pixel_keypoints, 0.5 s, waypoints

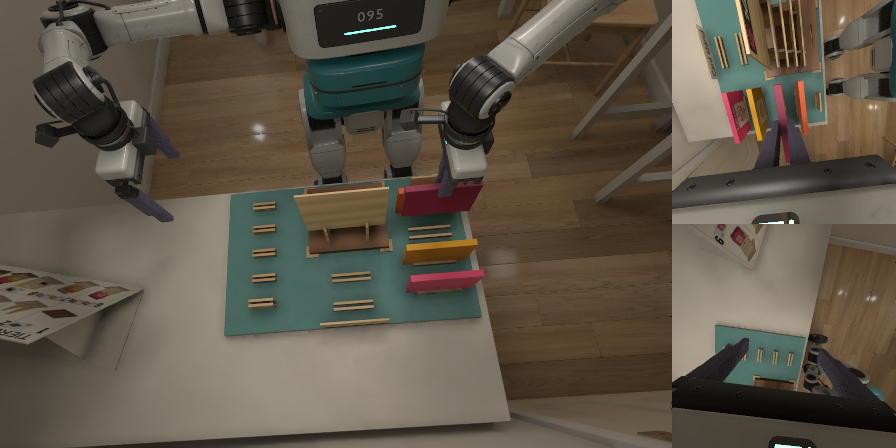R -325 -77 735, 8 36 93, -7 -93 37, 128. L 206 -72 721, 8 39 92, -6 -92 40, 13. Base. Camera 888, -8 -37 -93

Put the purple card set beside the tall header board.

R297388499329491499336390499 L577326432570390438572408438 B500500500
